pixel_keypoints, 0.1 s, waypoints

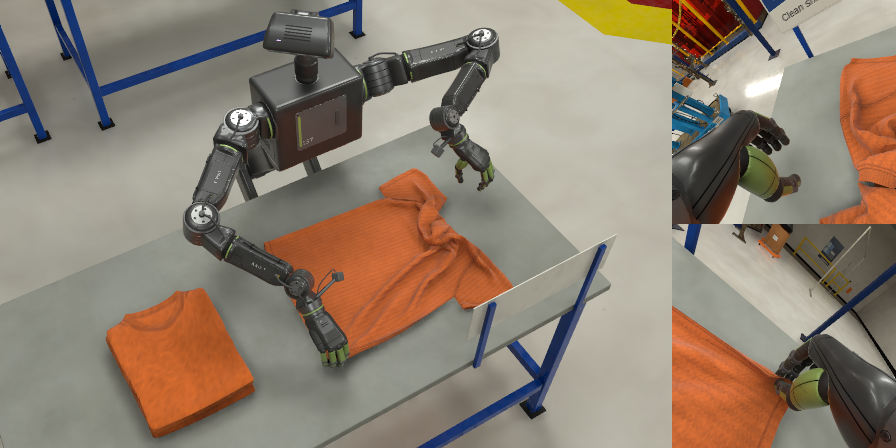R 7 340 1917, 14 76 64, 56 47 -68, 0, tips 16 44 122, 20 57 126, 4 56 125, -12 51 122, -28 53 109. L 385 -118 2140, 1 64 77, -91 -32 28, 42, tips 14 -18 124, 21 -76 125, 4 -76 125, -13 -77 122, -27 -78 109. Base. Camera 1721, -1 -64 -77

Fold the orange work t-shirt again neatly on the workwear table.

R495649500499693500504700500t501516493i499487495m500495498r500501500l500501500 L634398502617437502641448501t500500500i500500500m500500500r500501500l500500500 B499499500
